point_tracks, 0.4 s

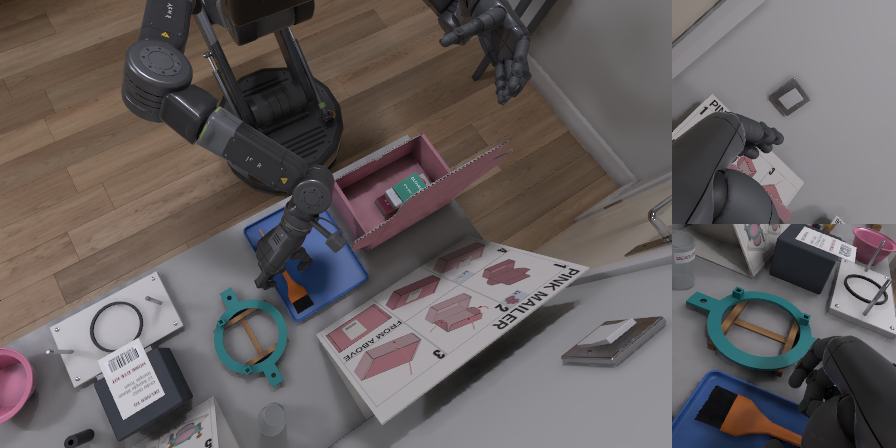R -100 111 806, 9 58 81, -85 47 -24, 32, tips 16 14 110, 15 79 110, 6 44 74, -10 40 66, -21 39 59. L 211 -236 570, -63 69 -35, -77 -63 13, 96, tips 15 12 123, 21 -106 124, 4 -106 125, -13 -107 122, -28 -104 102. Base. Camera 851, 9 -31 -95
0: (273.7, 245.9, 0.709)
1: (297.5, 270.3, 0.813)
2: (275.5, 283.0, 0.800)
3: (0.016, 0.014, 0.110)
4: (0.015, 0.079, 0.110)
5: (0.006, 0.044, 0.074)
6: (-0.010, 0.040, 0.066)
7: (-0.021, 0.039, 0.059)
10: (517.3, 19.9, 0.612)
11: (447.1, 39.5, 0.578)
12: (511.5, 85.1, 0.563)
13: (0.015, 0.012, 0.123)
14: (0.021, -0.106, 0.124)
15: (0.004, -0.106, 0.125)
16: (-0.013, -0.107, 0.122)
17: (-0.028, -0.104, 0.102)
base: (0.000, 0.000, 0.000)

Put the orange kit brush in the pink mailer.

0: (274.1, 246.5, 0.714)
1: (295.0, 272.3, 0.816)
2: (278.7, 281.7, 0.807)
3: (0.017, 0.026, 0.106)
4: (0.017, 0.069, 0.107)
6: (-0.010, 0.040, 0.064)
7: (-0.021, 0.039, 0.058)
